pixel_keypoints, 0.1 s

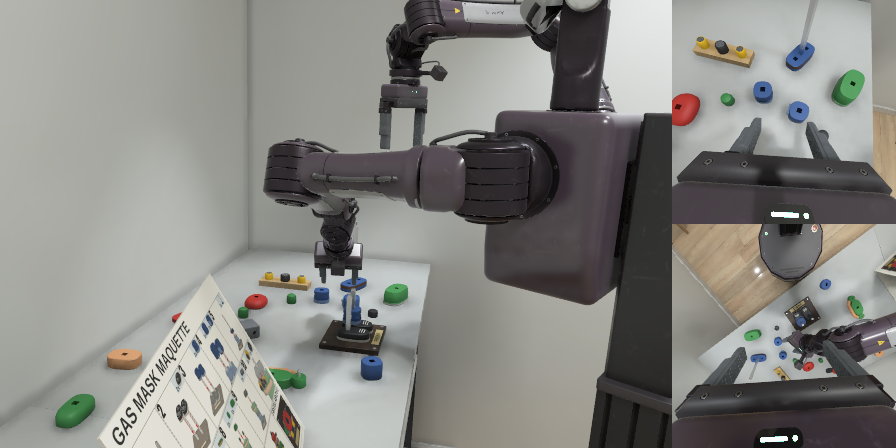R 143 -177 1206, -3 98 22, -67 14 -73, 110. L 8 134 1373, 1 63 78, 100 4 -5, 64. Base. Camera 536, 3 -97 -22

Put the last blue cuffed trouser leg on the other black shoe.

R568292499 L493537526509578527476575525 B500500500
